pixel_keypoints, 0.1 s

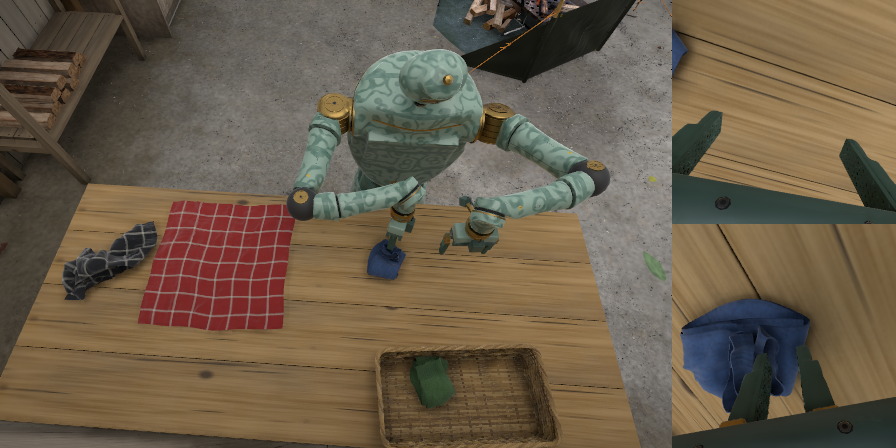R 176 57 1196, -10 68 72, 33 -66 67, 24. L 364 74 1093, -1 48 87, 100 -1 2, 110. Base. Camera 1900, 1 -48 -88

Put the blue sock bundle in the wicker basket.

R564483501554529503557514502 L639508500 B500500500
